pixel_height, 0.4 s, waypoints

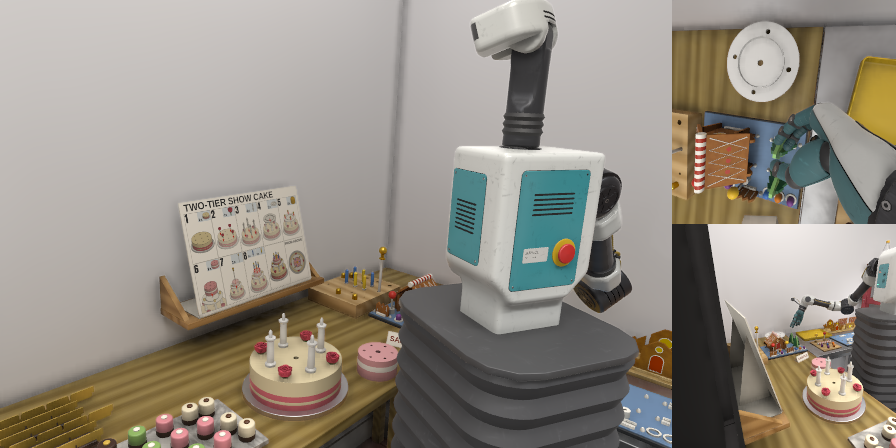R 469 539 1479, -86 51 4, 47 75 46, 19, tips 15 30 124, 24 64 125, 6 64 125, -10 40 66, -21 39 60. Base. Camera 691, 1 25 97, 100 -4 0

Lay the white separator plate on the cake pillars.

R486284129484549511500t500500500i500500500m500500500r500500500l500500500 B500500500
